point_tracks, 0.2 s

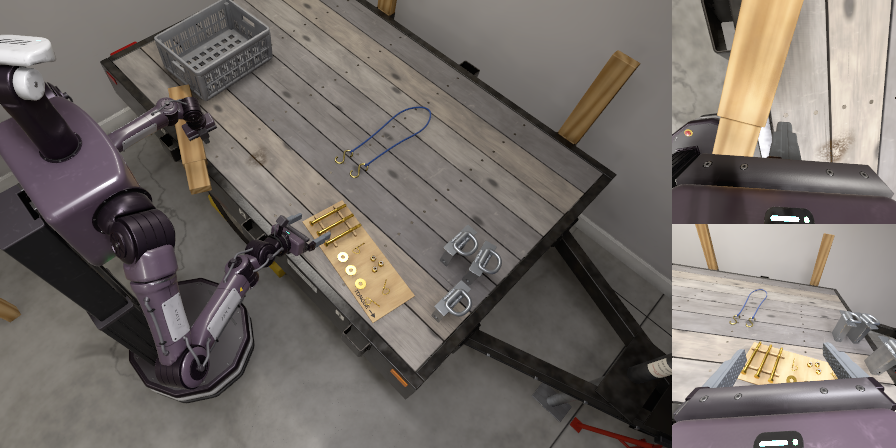R -72 8 1384, 64 -35 68, 75 48 -46, 110. L -497 -322 1748, -1 33 95, 86 -48 18, 0. Base. Camera 2246, 4 -48 -88
0: (282.7, 240.3, 1.303)
1: (296.1, 215.5, 1.415)
2: (327.1, 236.0, 1.354)
10: (196.6, 122.3, 1.634)
11: (207.6, 137.8, 1.750)
12: (202.9, 140.2, 1.746)
base: (0.000, 0.000, 0.000)

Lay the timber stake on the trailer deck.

10: (190.1, 115.4, 1.647)
11: (206.2, 130.7, 1.764)
12: (191.5, 136.7, 1.753)
base: (0.000, 0.000, -0.001)
